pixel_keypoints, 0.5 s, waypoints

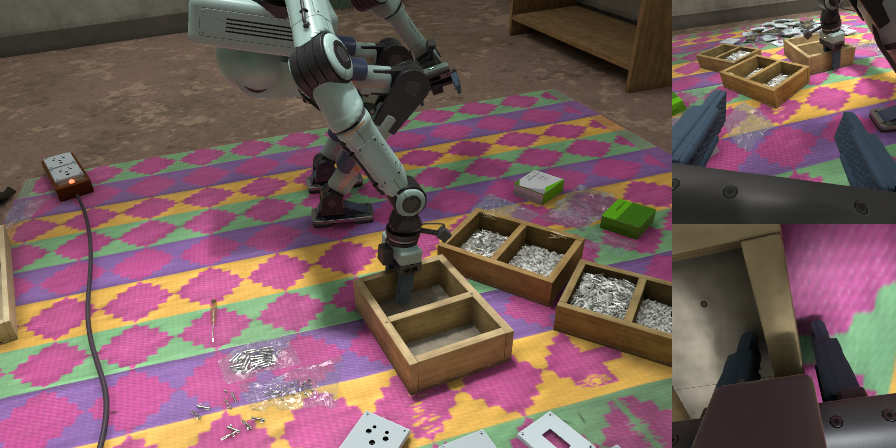R 131 139 1275, -2 87 50, -34 -48 81, 46. L 285 -360 1658, 3 64 -76, -94 27 20, 94. Camera 829, -8 -85 -53

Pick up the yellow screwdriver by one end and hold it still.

R561474459564563461550538462 L595275500
